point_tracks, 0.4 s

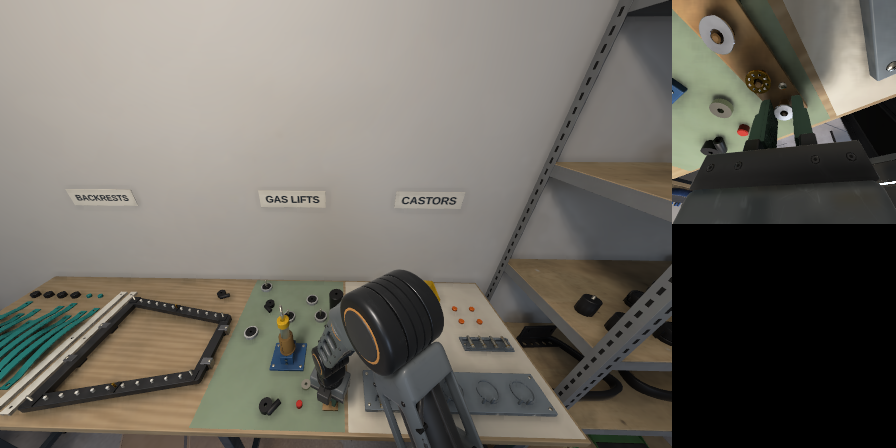R -15 482 633, -1 87 49, 91 20 -35, 21. Base. Camera 766, 0 -87 -49
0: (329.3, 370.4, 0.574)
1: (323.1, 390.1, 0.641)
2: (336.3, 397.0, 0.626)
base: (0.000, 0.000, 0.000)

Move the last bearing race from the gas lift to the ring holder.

0: (329.3, 371.4, 0.576)
1: (326.4, 392.7, 0.639)
2: (332.8, 396.0, 0.632)
